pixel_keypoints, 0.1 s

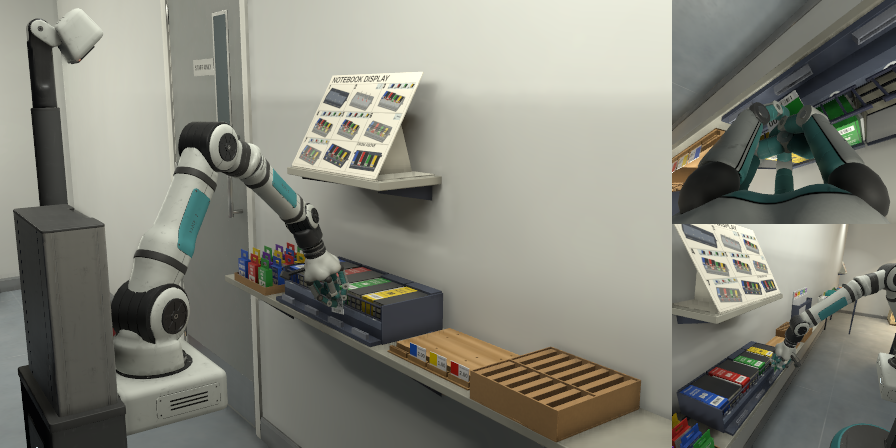R -2 207 1878, 34 88 34, 77 -47 43, 2, tips 0 -3 143, -14 4 118, 6 10 148, -6 10 148, 20 7 92. Base. Camera 637, -2 -98 -19

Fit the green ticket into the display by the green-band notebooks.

R480558511494616513497612511t500507495i497501495m495494496r504495497l500500503 B500500500
